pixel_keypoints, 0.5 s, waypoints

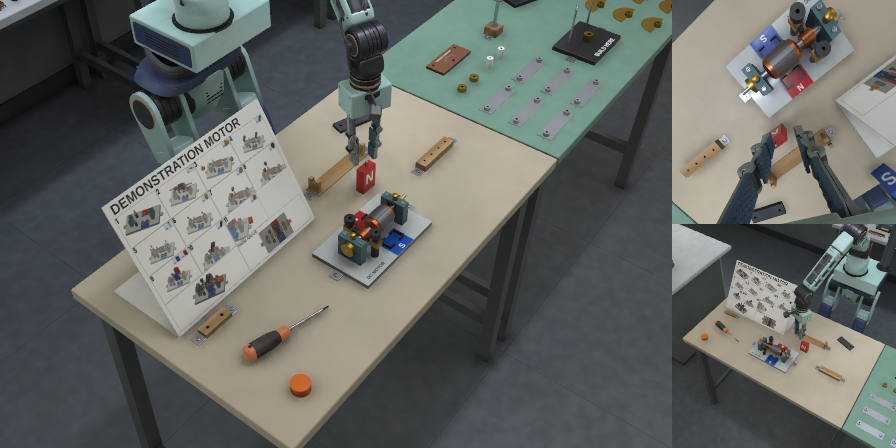R 60 -158 1802, 0 71 70, -88 34 -34, 34. Base. Camera 1301, 0 -71 -71

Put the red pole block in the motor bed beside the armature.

R530322522536376525522395519 B501500500
